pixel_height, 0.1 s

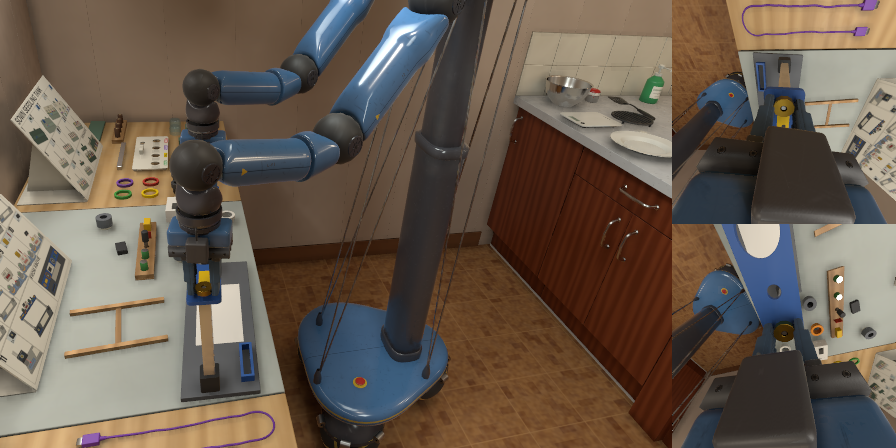R -255 557 1057, -1 100 0, -99 -1 -16, 29. L -178 556 686, 0 100 0, -100 0 -7, 29. Base. Camera 813, 4 52 85, 100 -8 0

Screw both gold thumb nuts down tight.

R204182257500554500490 L203285257500554500490 B500500500
